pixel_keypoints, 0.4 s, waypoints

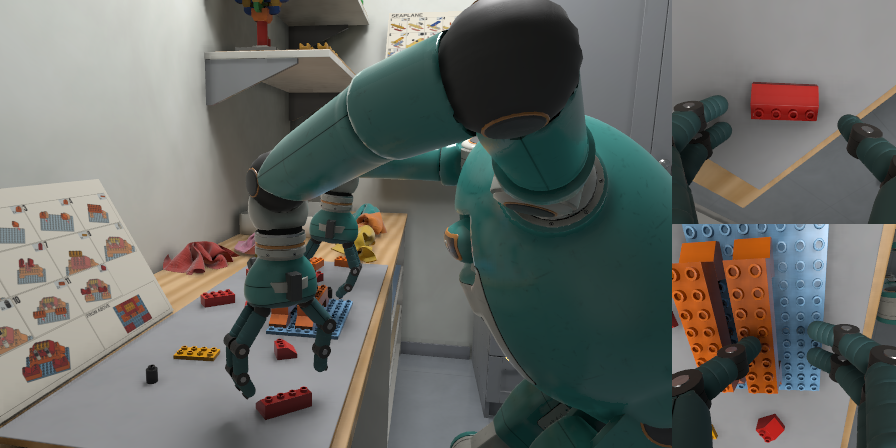R -16 118 914, -10 98 18, 98 13 -15, 36, tips 0 -27 147, 12 26 147, -12 26 147. L -65 181 600, 1 99 17, 86 -9 51, 85, tips 0 52 145, 12 -51 147, -12 -50 147. Base. Camera 338, 1 -99 -16

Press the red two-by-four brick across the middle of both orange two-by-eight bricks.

R495494500472582501507590499t500493498i500507500m500507500 L445577500485701502405733498t500500500i500500500m500500500 B500500500
